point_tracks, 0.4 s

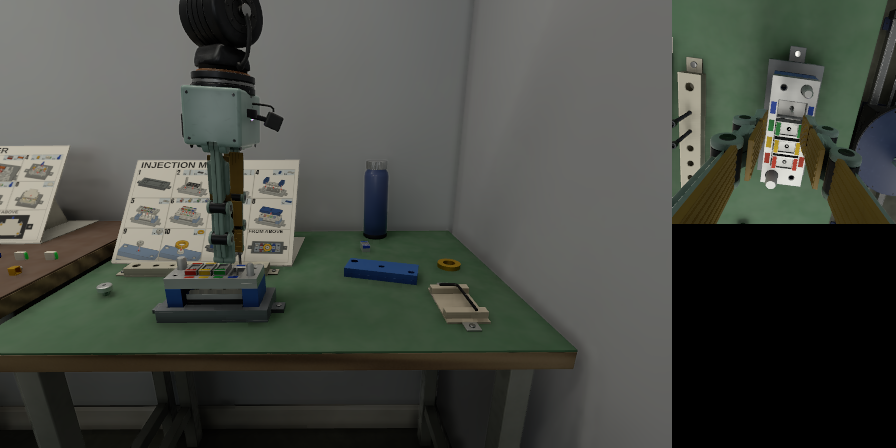R -180 32 558, -6 96 28, -1 28 -96, 40. Base. Camera 1089, -1 -96 -28
0: (226.0, 170.9, 0.524)
1: (233.7, 236.4, 0.586)
2: (222.5, 248.4, 0.529)
base: (0.000, 0.000, 0.000)

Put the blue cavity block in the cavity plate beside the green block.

0: (270.8, 155.5, 0.584)
1: (273.9, 216.1, 0.649)
2: (268.3, 225.7, 0.586)
